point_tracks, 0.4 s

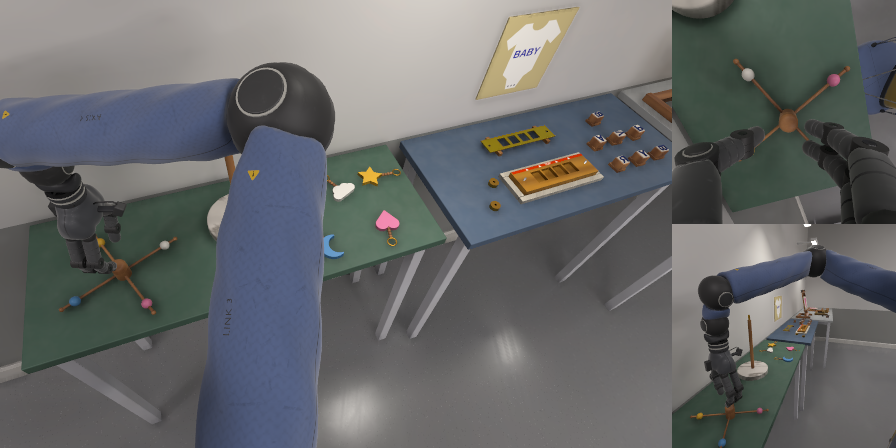R -495 55 870, -7 59 81, -1 81 -59, 51, tips 0 -37 176, 15 36 178, -15 36 178. Base. Camera 862, 6 -59 -80
0: (83.0, 214.8, 0.774)
1: (112.6, 234.9, 0.891)
2: (101.5, 262.3, 0.850)
3: (0.000, -0.037, 0.176)
4: (0.015, 0.036, 0.178)
5: (-0.015, 0.036, 0.178)
base: (0.000, 0.000, 0.000)

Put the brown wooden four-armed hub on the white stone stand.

0: (91.5, 227.0, 0.798)
1: (119.3, 244.8, 0.916)
2: (108.8, 272.1, 0.874)
3: (0.000, -0.037, 0.177)
